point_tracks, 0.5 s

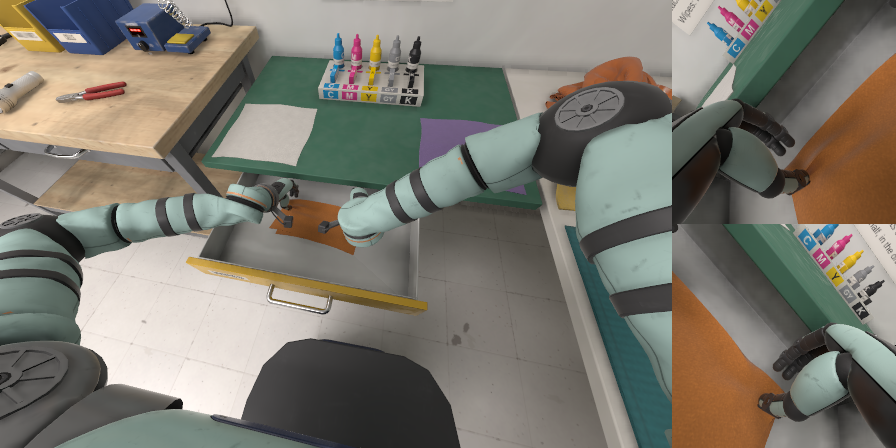R 56 -39 607, 6 32 94, 10 -94 32, 26, tips 13 20 104, 18 59 105, 3 59 105. L -124 -66 632, 9 33 94, -27 92 -29, 27, tips 13 -19 104, 18 -59 105, 3 -59 105. Base. Head 10 46. Camera 1244, -4 -49 -87
0: (356.7, 187.7, 0.494)
1: (354.8, 216.6, 0.600)
2: (356.1, 200.8, 0.615)
3: (0.013, 0.020, 0.104)
4: (0.018, 0.059, 0.105)
5: (0.003, 0.059, 0.105)
10: (276.8, 177.4, 0.519)
11: (288.3, 207.0, 0.625)
12: (293.7, 192.2, 0.639)
13: (0.013, -0.019, 0.104)
14: (0.018, -0.059, 0.105)
15: (0.003, -0.059, 0.105)
base: (0.000, 0.000, 0.000)
head: (0.175, 0.802)

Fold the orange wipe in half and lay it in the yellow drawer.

0: (358.1, 176.6, 0.445)
1: (355.9, 211.5, 0.549)
2: (357.2, 194.7, 0.565)
4: (0.018, 0.058, 0.105)
10: (270.5, 165.8, 0.469)
11: (283.7, 200.9, 0.574)
12: (289.8, 185.3, 0.589)
13: (0.012, -0.019, 0.105)
